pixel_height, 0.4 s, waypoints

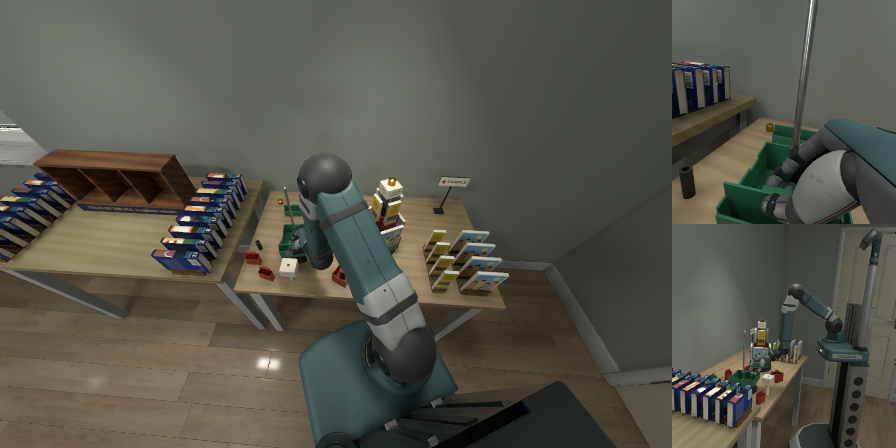R -177 753 520, -61 77 17, 7 -17 98, 5, tips 16 35 124, 22 55 126, 4 55 125. Base. Head -19 50. Camera 873, 0 77 64, 100 0 0

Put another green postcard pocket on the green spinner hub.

R292241119497503501495t502514495i499490497m500496499 B500500500 E500500
